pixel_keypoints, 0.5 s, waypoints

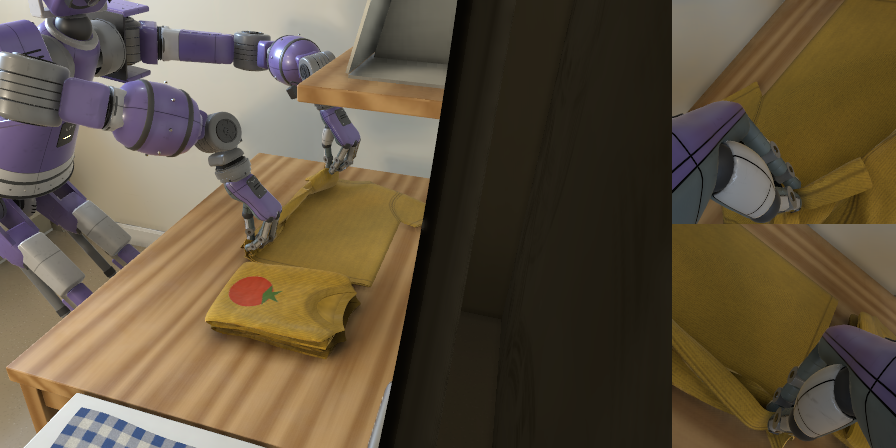R -158 29 1070, -25 81 53, 92 36 -12, 0, tips 15 41 125, 22 51 126, 5 51 126, -12 47 122. L -8 -133 1284, -22 78 59, -77 -51 38, 0, tips 15 -38 125, 21 -52 126, 5 -50 125, -12 -47 122. Base. Camera 592, 3 -87 -49

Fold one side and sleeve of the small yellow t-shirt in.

R435451503417524503425530503t505540478i496476488m500488493r500501500 L516369505500430508506437508t504461478i497525488m500510495r500500500 B499500500
